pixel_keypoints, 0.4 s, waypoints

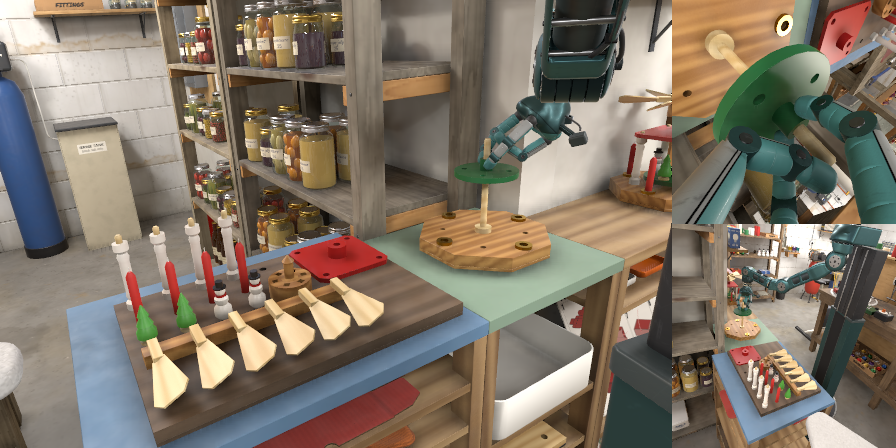R 298 -116 906, -67 69 29, -75 -63 -21, 31, tips 0 29 106, 16 9 156, -20 11 157. Base. Camera 1213, -6 -93 -36

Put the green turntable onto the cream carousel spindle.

R707370490661446506648426516t500500499i494497498m506497498 B500500500
